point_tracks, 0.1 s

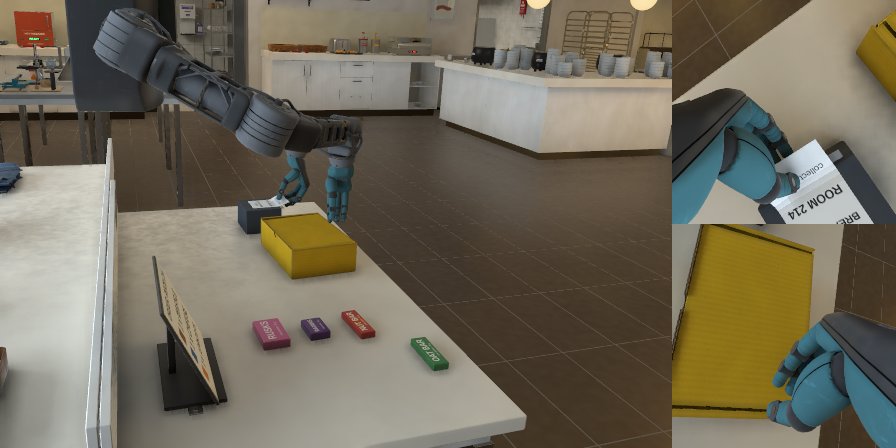R -9 -20 1602, -7 98 -17, 0 17 98, 15, tips 15 32 124, 21 62 126, 4 61 125, -12 62 122. L -165 -79 1944, -65 76 0, -67 -57 -47, 16, tips 16 -36 124, 21 -68 125, 4 -66 125, -13 -52 122. Base. Camera 636, 4 -95 -32
0: (334.7, 170.0, 1.623)
1: (331.4, 214.0, 1.585)
2: (331.5, 216.6, 1.619)
3: (0.015, 0.032, 0.124)
4: (0.021, 0.062, 0.126)
5: (0.004, 0.061, 0.125)
6: (-0.012, 0.062, 0.122)
10: (307.1, 168.1, 1.943)
11: (277.8, 194.0, 1.935)
12: (286.0, 200.9, 1.952)
13: (0.016, -0.036, 0.124)
14: (0.021, -0.068, 0.125)
15: (0.004, -0.066, 0.125)
16: (-0.013, -0.052, 0.122)
base: (0.000, 0.000, 0.000)

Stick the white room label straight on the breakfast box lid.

6: (-0.012, 0.063, 0.122)
10: (307.1, 168.1, 1.943)
11: (278.2, 194.4, 1.936)
12: (285.8, 200.6, 1.951)
13: (0.014, -0.040, 0.124)
14: (0.021, -0.069, 0.125)
